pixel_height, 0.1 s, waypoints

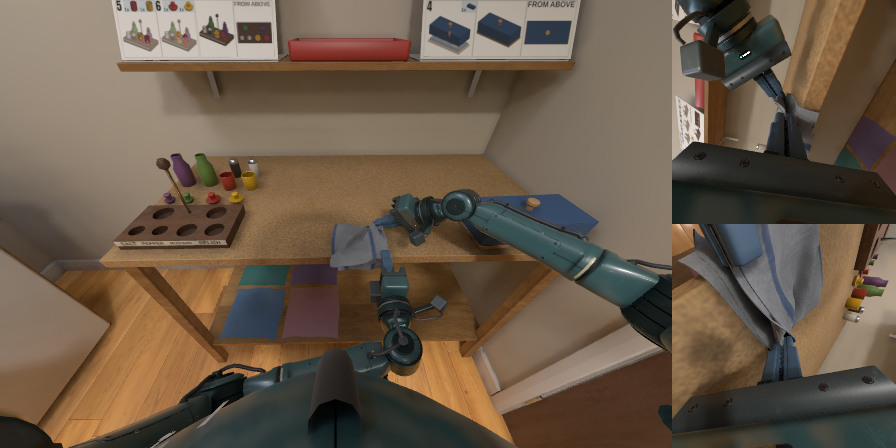R 120 403 461, -66 62 43, -69 -73 0, 2. L 118 414 352, 3 0 100, 4 100 0, 3. Base. Head 0 41. Camera 472, 0 66 75, 100 0 0

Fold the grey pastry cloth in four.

R379222069500500499510 L384256058500500500497 B500500500 E501500
